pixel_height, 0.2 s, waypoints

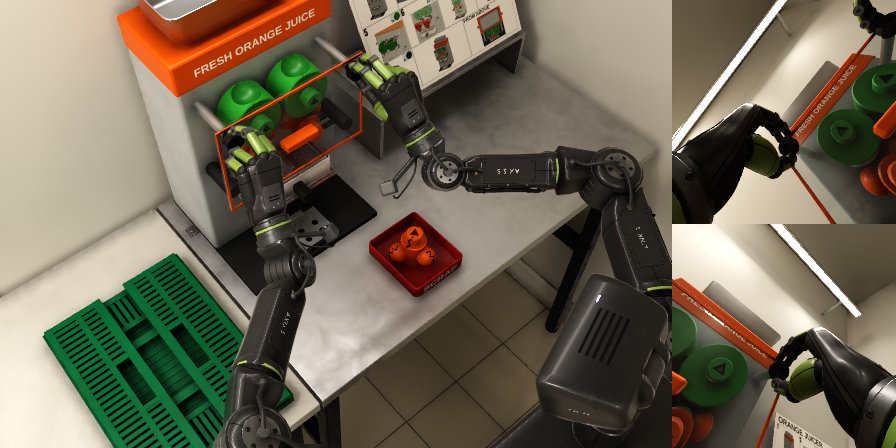R 20 899 996, -63 0 78, -7 -100 -6, 25, tips 15 26 124, 24 66 125, 6 65 125, -10 43 56, -22 42 51. L -180 900 835, -63 0 77, -26 94 -21, 25, tips 16 -27 124, 24 -67 125, 6 -67 124, -10 -42 56, -22 -41 51. Base. Camera 1305, -2 80 60, 100 2 0

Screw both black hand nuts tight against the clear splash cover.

R358073405473500535485t505530489i497485495m500487495r500500500l501500500 L236143405472501533485t502472490i498514496m500512495r500500501l501501501 B500500500
